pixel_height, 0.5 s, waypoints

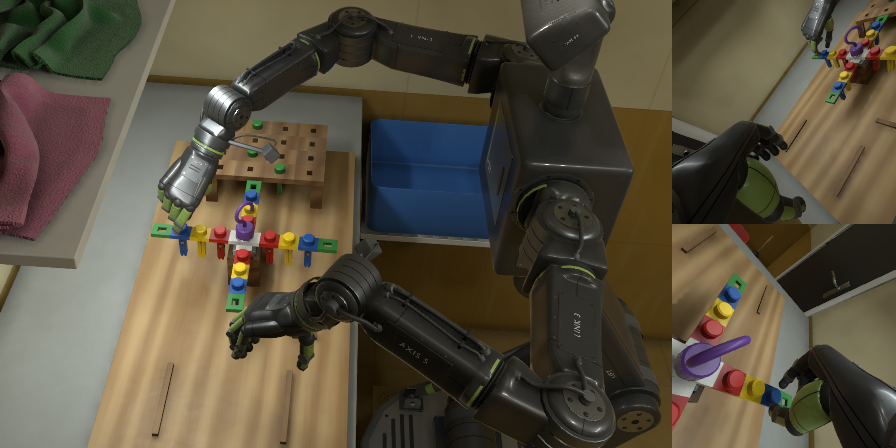R -213 1023 1107, -30 95 10, -32 0 -95, 13, tips 15 27 124, 15 65 125, 6 45 63, -10 42 56, -22 42 51. L -27 931 749, 0 100 -2, 89 -1 -46, 66, tips 15 -6 124, 21 -87 125, 4 -87 125, -13 -87 121, -27 -87 110. Base. Camera 1161, 4 67 74, 100 -6 0

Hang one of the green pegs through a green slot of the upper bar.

R213190160506532505509t500494500i500509500m500499511r500499508l500498506 L276349231500500500501t501500501i500500500m500500500r500500500l500497499 B500500500
